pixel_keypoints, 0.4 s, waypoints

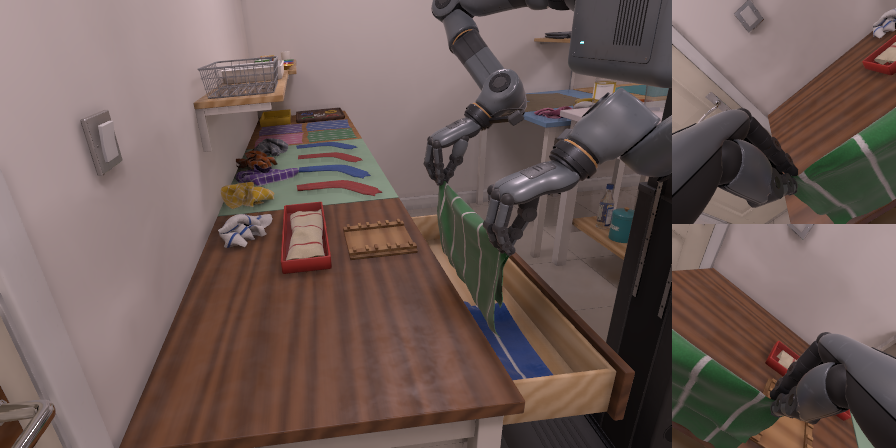R 235 -102 970, -9 92 39, -99 -5 -11, 0, tips 16 39 125, 24 51 125, 6 51 125, -13 48 121. L 259 24 679, -10 91 40, 99 6 11, 0, tips 15 -37 124, 24 -50 125, 6 -49 126, -13 -48 121. Base. Camera 1325, -8 -91 -41

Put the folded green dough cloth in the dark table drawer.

R619361651614431644607431644t505535484i498481491m500490495r500500500 L678417711667507697656506698t506468486i498518491m500511494r500500500
